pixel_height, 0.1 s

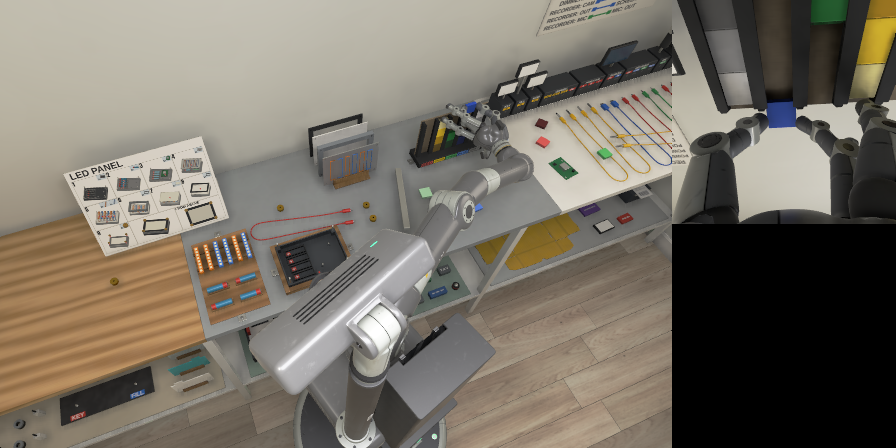R 473 1119 1198, -36 -4 93, -92 -11 -36, 36, tips 0 -33 176, 30 101 174, 0 26 179, -30 100 174. Base. Camera 1334, 0 84 54, 100 0 0

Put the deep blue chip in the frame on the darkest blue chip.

R471109214500500500504t500497500i500500500m500502500r500500500
